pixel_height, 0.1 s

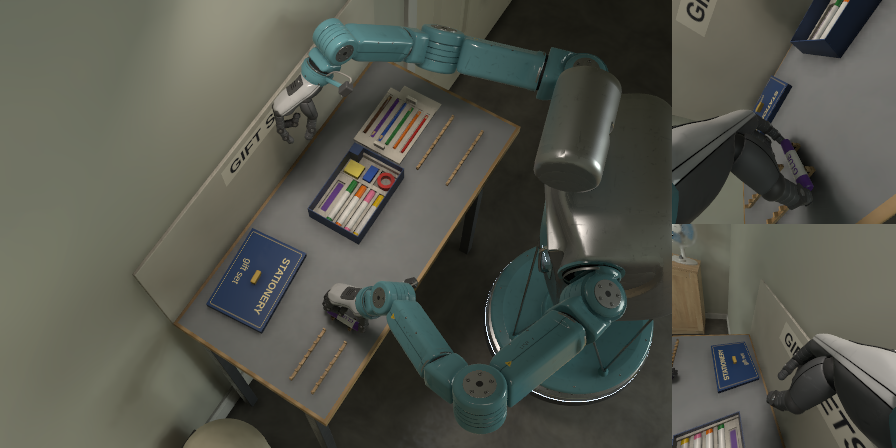R -178 1522 879, 7 94 -34, -98 0 -19, 11, tips 15 28 125, 15 65 125, 7 43 74. L -102 1769 570, -14 97 -22, 83 0 -55, 52, tips 15 0 124, 16 -90 125, 6 -44 71. Base. Camera 1799, -6 91 41, 100 7 0

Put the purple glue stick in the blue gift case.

R307136278500500500499t500500500i500499500m500500500 L342313046500500500485t501487501i501512500m500500498 B500500500
